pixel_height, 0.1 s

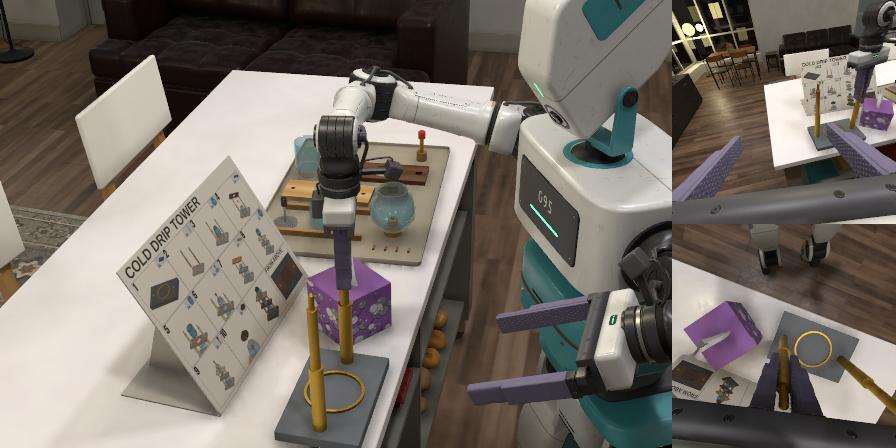R -23 857 1252, 0 100 0, -6 0 -100, 15. L 160 706 855, -84 42 34, 37 0 93, 128. Base. Camera 1055, -2 52 86, 100 4 0

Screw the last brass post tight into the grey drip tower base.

R343276199500551500485 L494355349500500500500
